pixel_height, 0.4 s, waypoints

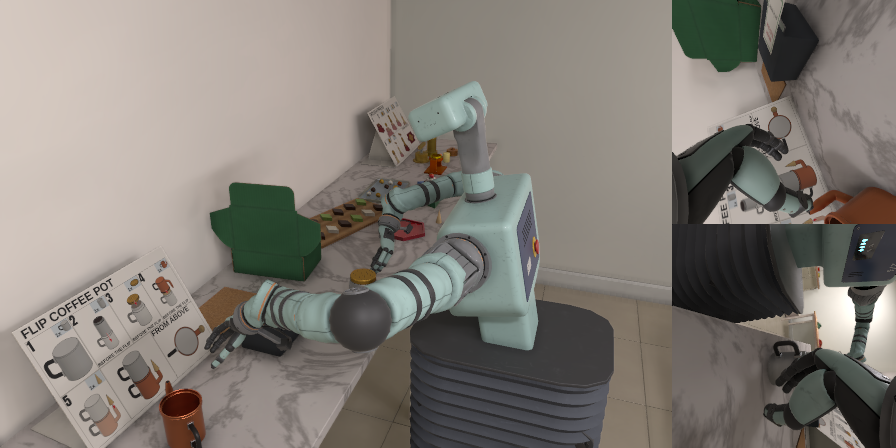R 86 770 1440, -52 84 -12, 10 -8 -99, 25, tips 13 21 104, 17 58 105, 3 59 105. L -273 709 963, -65 70 -29, 30 -12 -95, 56, tips 13 -5 105, 18 -73 106, 4 -74 105. Base. Camera 832, -1 40 92, 100 3 0

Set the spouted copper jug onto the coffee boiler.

R374266062500500500499t500500500i500499499m500500500 L188358135512470500501t500500500i500500500m500501500 B500500500
